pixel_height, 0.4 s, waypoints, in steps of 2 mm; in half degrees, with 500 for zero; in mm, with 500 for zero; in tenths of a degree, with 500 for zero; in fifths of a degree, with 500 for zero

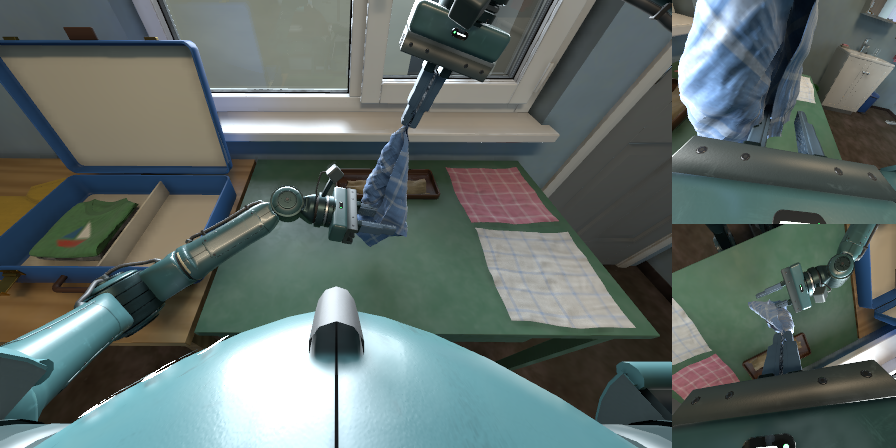R 114 170 355, -26 97 0, -95 -26 17, 2. L 108 378 324, 98 22 -3, -3 0 -100, 32. Base. Head 0 50. Camera 1266, 0 76 65, 100 0 0

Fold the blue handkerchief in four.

R411116548500500500498 L387221444500500500492
